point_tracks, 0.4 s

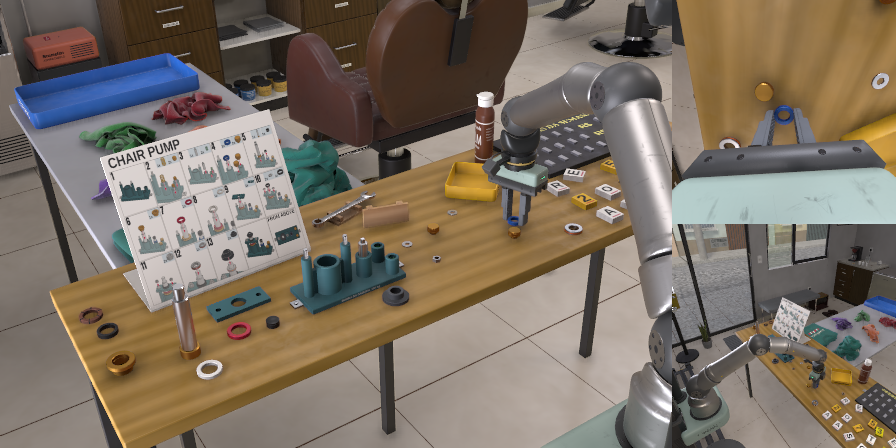R 372 -16 1635, 6 86 50, -71 -31 63, 27. Base. Camera 861, -6 -86 -51
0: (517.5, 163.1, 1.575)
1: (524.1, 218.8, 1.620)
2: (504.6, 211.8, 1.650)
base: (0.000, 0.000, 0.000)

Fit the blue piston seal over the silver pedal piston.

0: (498.7, 146.5, 1.530)
1: (500.3, 202.2, 1.585)
2: (491.9, 199.2, 1.597)
